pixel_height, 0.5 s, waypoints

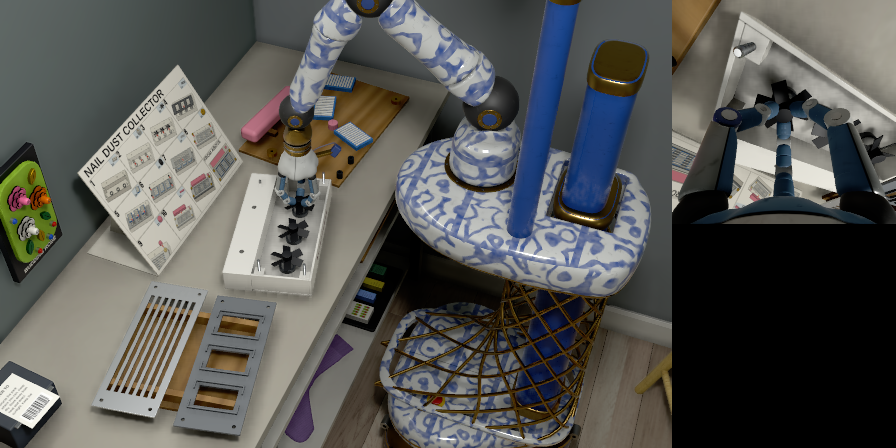R -101 1408 1489, -2 100 1, -13 1 -99, 14, tips 0 -15 145, 13 8 145, -13 7 146. Base. Camera 1462, -1 71 71, 100 1 0

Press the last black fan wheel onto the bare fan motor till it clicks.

R299203036500500500497t500522486i471484478m529484478 B500500500
